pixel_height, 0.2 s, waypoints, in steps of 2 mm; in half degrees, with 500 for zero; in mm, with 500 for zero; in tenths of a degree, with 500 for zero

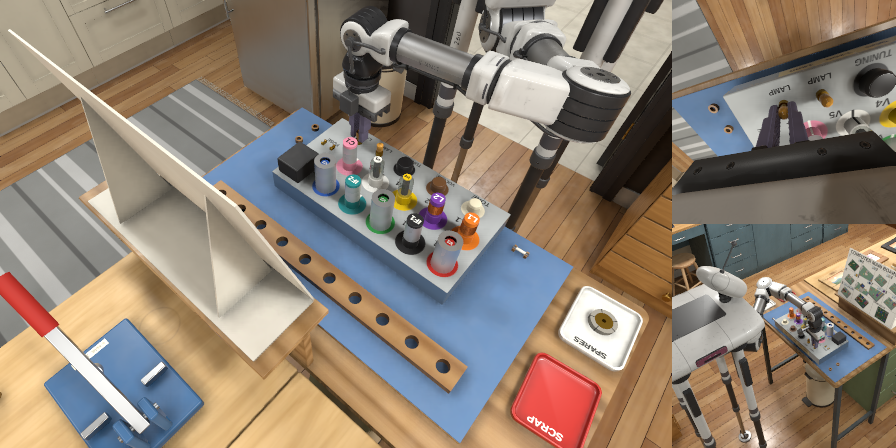R 47 623 699, 0 100 -1, 71 -1 -71, 13. Base. Camera 1572, 0 80 59, 100 0 0

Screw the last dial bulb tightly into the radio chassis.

R359132474501555499496 B500500500
